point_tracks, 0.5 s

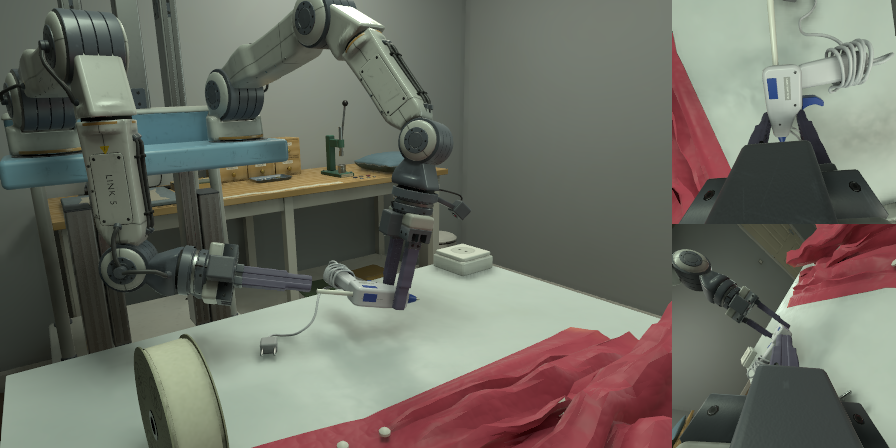R -48 86 718, 98 13 13, -7 93 -36, 0. L 90 114 777, -18 97 17, -32 -22 92, 36. Camera 1242, -4 -97 -23
0: (218.5, 272.9, 0.702)
1: (302.8, 275.5, 0.721)
2: (301.5, 288.9, 0.714)
10: (407.8, 221.5, 0.757)
11: (384.6, 289.1, 0.803)
12: (399.8, 301.9, 0.751)

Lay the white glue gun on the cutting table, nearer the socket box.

0: (240.8, 257.3, 0.659)
1: (320.7, 279.8, 0.705)
2: (317.4, 293.1, 0.697)
10: (392.4, 236.7, 0.798)
11: (387.5, 300.6, 0.848)
12: (399.0, 311.0, 0.805)
